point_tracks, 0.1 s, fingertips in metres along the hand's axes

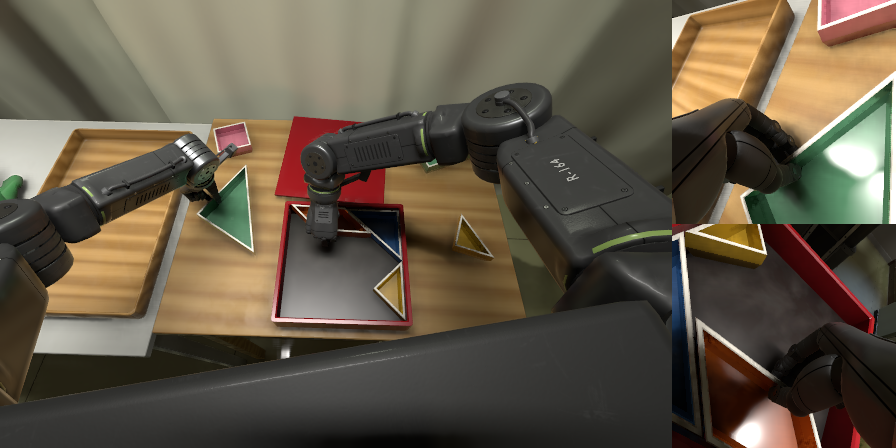R -14 19 713, 0 27 96, -7 96 -27, 0, tips 12 32 104, 19 45 105, 5 45 104, -9 36 47, -18 35 43. L -297 -62 776, 22 58 79, 81 35 -48, 4, tips 13 -30 104, 20 -46 105, 5 -49 105, -8 -33 56, -18 -33 50. Base. Head -9 62. Camera 1570, 0 -47 -88
0: (327.6, 216.2, 0.597)
1: (329.3, 227.2, 0.715)
2: (328.7, 235.8, 0.710)
3 thumb: (0.012, 0.032, 0.104)
4 index: (0.019, 0.045, 0.105)
5 middle: (0.005, 0.045, 0.104)
6 ring: (-0.009, 0.036, 0.047)
7 little: (-0.018, 0.035, 0.043)
10: (185.3, 161.9, 0.682)
11: (217.2, 199.2, 0.770)
12: (211.0, 196.1, 0.782)
13 thumb: (0.013, -0.030, 0.104)
14 index: (0.020, -0.046, 0.105)
15 middle: (0.005, -0.049, 0.105)
16 ring: (-0.008, -0.033, 0.056)
17 little: (-0.018, -0.033, 0.050)
base: (0.000, 0.000, 0.000)
head: (-0.157, 1.080)

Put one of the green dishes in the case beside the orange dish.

0: (327.8, 217.9, 0.603)
1: (329.5, 228.4, 0.721)
2: (328.8, 236.9, 0.716)
3 thumb: (0.014, 0.047, 0.098)
4 index: (0.018, 0.038, 0.102)
5 middle: (0.005, 0.038, 0.101)
7 little: (-0.018, 0.034, 0.044)
10: (185.3, 162.0, 0.682)
11: (216.6, 199.0, 0.771)
12: (211.5, 196.4, 0.781)
13 thumb: (0.013, -0.036, 0.103)
14 index: (0.019, -0.044, 0.104)
15 middle: (0.005, -0.046, 0.104)
16 ring: (-0.008, -0.034, 0.055)
17 little: (-0.017, -0.032, 0.050)
head: (-0.160, 1.080)
